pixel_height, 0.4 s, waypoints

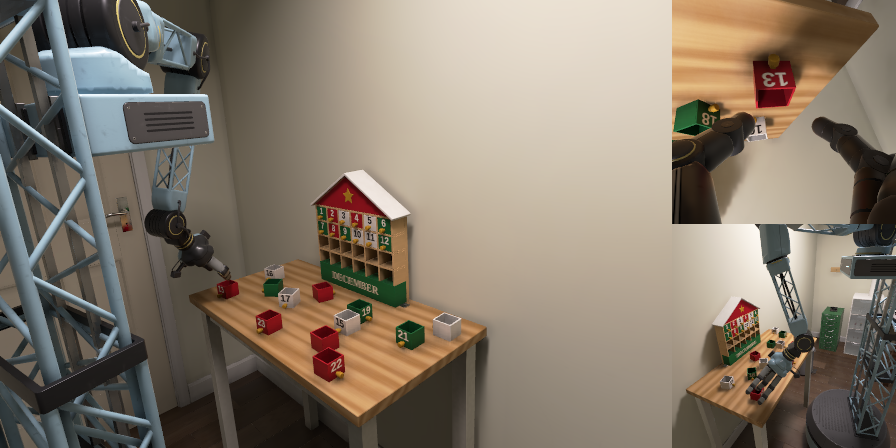R -429 460 1280, 23 76 61, -81 -20 55, 60, tips 0 -43 176, 30 125 157, 0 41 178, -30 123 159. Camera 562, -2 25 97, 100 7 0

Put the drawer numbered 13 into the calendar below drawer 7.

R221279062500500499501t500500500i500500500m500501500r500503497
